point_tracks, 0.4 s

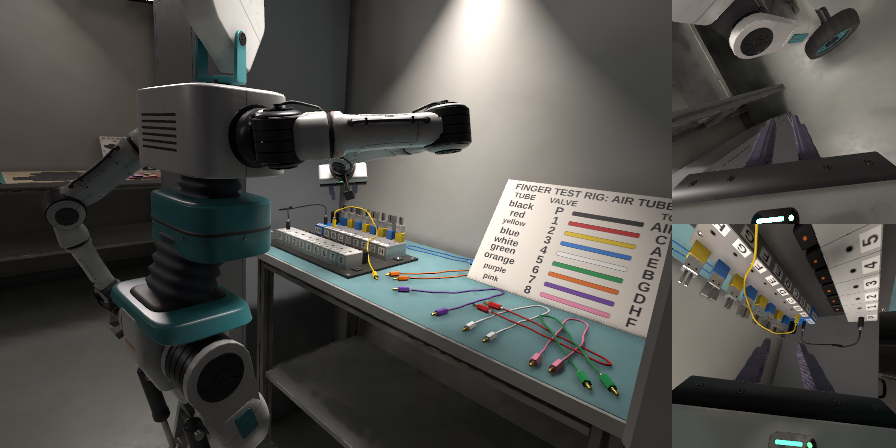R 23 -91 1223, 3 31 95, -100 5 1, 50. L -554 403 1269, 44 81 39, -83 53 -18, 30. Base. Camera 1207, 5 -98 -21
0: (341.9, 177.2, 1.109)
1: (353.7, 193.0, 1.223)
2: (331.1, 194.2, 1.224)
10: (138.2, 322.3, 1.222)
11: (154.7, 353.6, 1.264)
12: (168.8, 344.4, 1.273)
base: (0.000, 0.000, 0.000)

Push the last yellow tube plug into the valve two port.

0: (355.0, 183.6, 1.058)
1: (361.3, 196.9, 1.177)
2: (339.0, 202.9, 1.166)
10: (138.1, 322.2, 1.221)
11: (154.6, 353.5, 1.264)
12: (168.7, 344.4, 1.273)
